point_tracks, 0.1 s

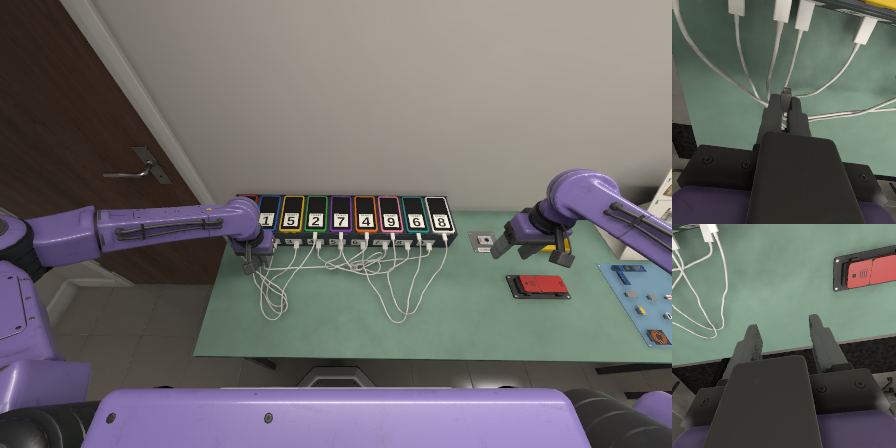R 415 67 601, 0 57 82, 100 1 -1, 57. L -207 105 721, 1 57 82, 100 -1 -1, 11. Base. Head 0 55. Camera 1543, 0 -57 -82
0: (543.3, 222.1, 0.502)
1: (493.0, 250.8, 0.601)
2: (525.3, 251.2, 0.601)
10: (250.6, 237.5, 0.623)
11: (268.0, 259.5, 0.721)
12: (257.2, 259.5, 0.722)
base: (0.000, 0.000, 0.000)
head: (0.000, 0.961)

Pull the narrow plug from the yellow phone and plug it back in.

0: (543.2, 222.1, 0.502)
1: (492.8, 250.8, 0.601)
2: (525.2, 251.2, 0.600)
10: (258.9, 231.1, 0.633)
11: (272.8, 253.9, 0.731)
12: (265.9, 253.9, 0.731)
